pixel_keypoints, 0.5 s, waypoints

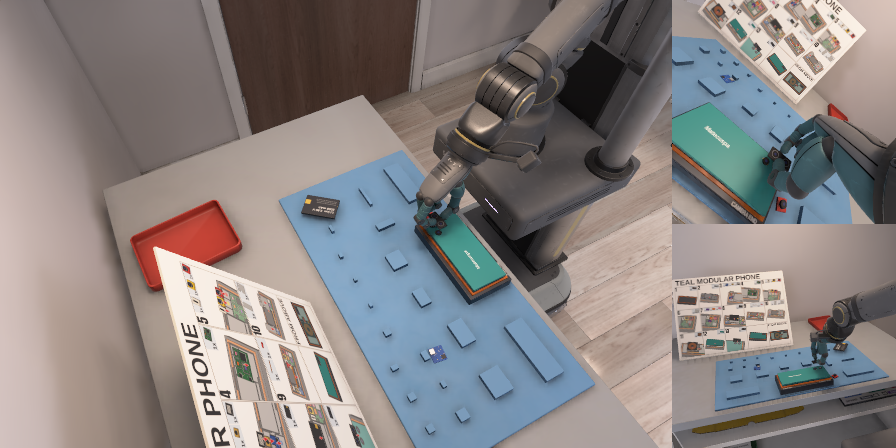R 160 -4 751, 9 67 74, -89 39 -24, 4, tips 14 27 91, 16 50 92, 5 37 53. Base. Camera 1490, -4 -58 -81

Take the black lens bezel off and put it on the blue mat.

R604402488605485489595493491t501510495i502490495m500500500 B500500500
